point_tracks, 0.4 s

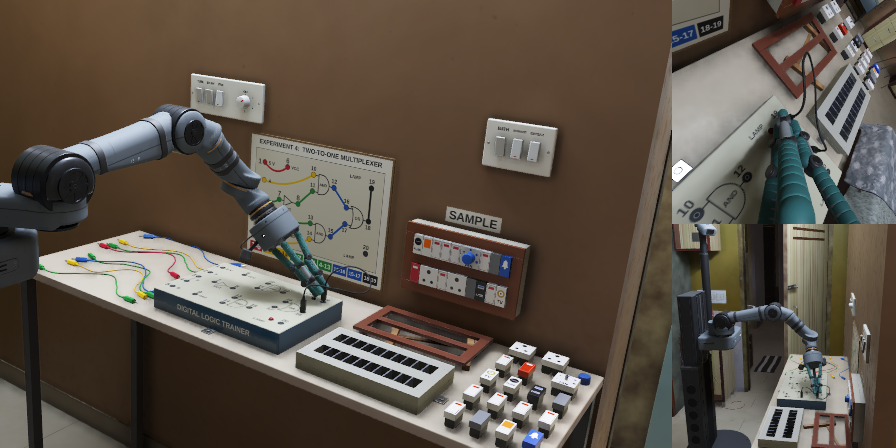R -39 145 1637, 59 80 1, 68 -50 -54, 15. Base. Camera 682, 7 -96 -28
0: (286.2, 244.6, 1.635)
1: (312.8, 290.9, 1.646)
2: (323.1, 284.0, 1.627)
base: (0.000, 0.000, 0.000)

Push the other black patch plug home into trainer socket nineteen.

0: (286.7, 246.4, 1.637)
1: (314.3, 291.8, 1.645)
2: (320.3, 288.0, 1.634)
